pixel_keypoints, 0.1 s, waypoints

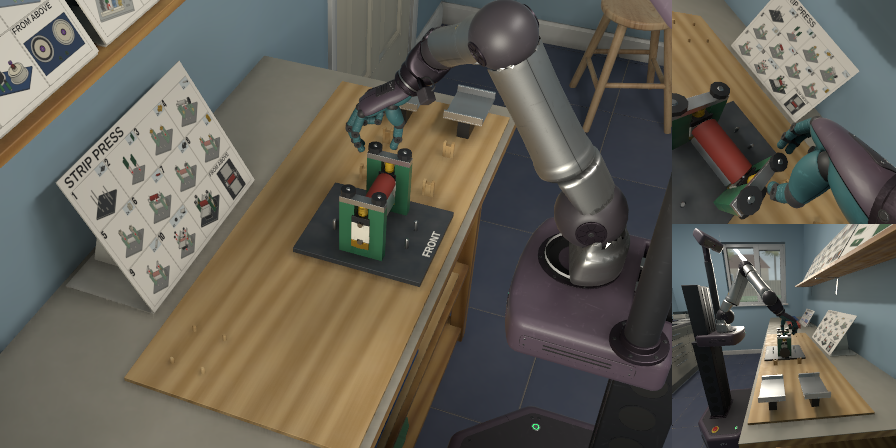R 78 -156 1789, 0 75 66, -100 -4 5, 47, tips 13 14 124, 24 75 125, 6 76 125, -10 41 65, -21 39 59. Base. Camera 1237, 0 -75 -66

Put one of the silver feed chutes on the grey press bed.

R541294496555373496523371496t502504500i500499500m500500500r500499500l500500500 B500500500
